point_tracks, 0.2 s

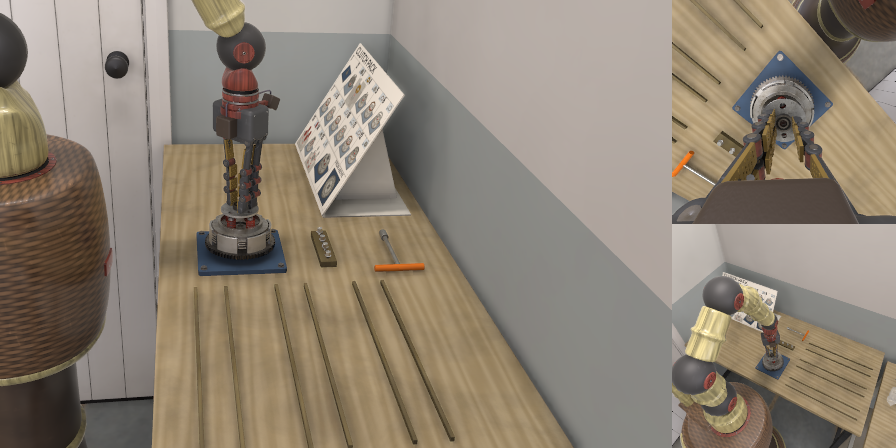R -177 -50 1461, -6 89 44, -82 -30 49, 24. Base. Camera 1544, 6 -90 -44
0: (239.4, 134.1, 1.408)
1: (247.9, 199.2, 1.450)
2: (229.8, 192.5, 1.472)
base: (0.000, 0.000, 0.000)

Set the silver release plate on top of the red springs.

0: (239.8, 134.7, 1.407)
1: (247.0, 199.2, 1.451)
2: (231.6, 193.5, 1.470)
